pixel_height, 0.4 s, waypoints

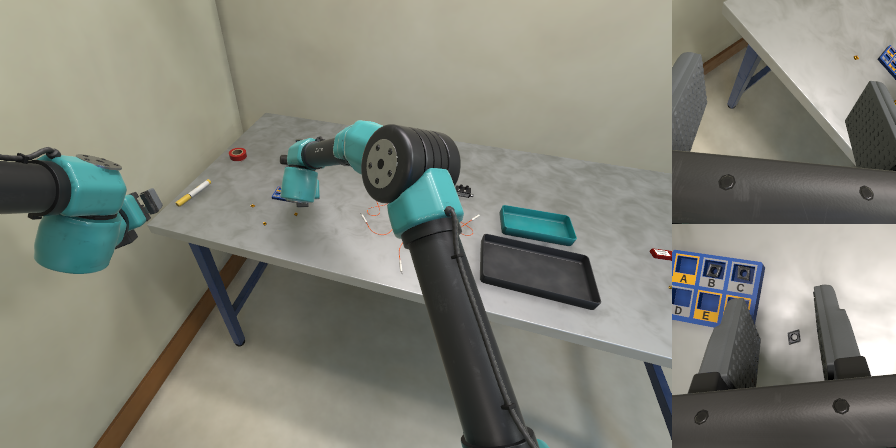R -97 612 777, -4 67 74, 100 0 5, 38. L -395 409 466, -25 47 85, 91 -18 37, 94. Camera 655, 0 69 72, 100 0 0

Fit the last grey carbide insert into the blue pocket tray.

R303195030500500500496 L126208247
